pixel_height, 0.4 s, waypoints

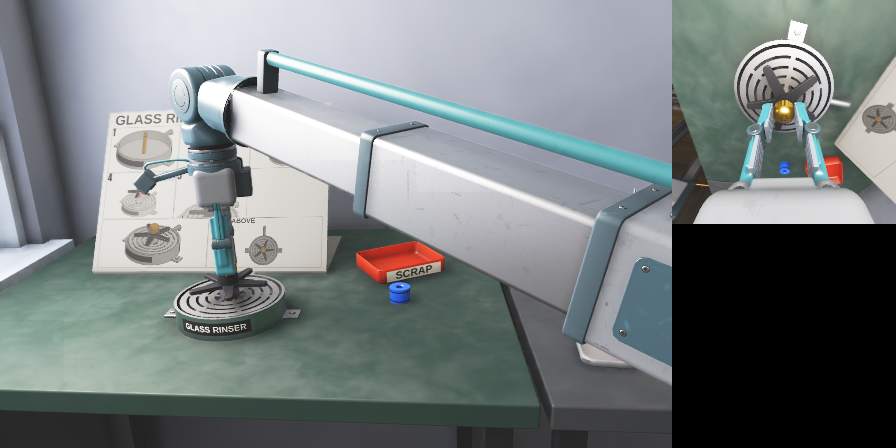R -170 277 764, 0 100 0, -11 0 99, 27. Base. Camera 362, -2 29 96, 100 6 0

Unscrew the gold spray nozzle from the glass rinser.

R225258086500380500473
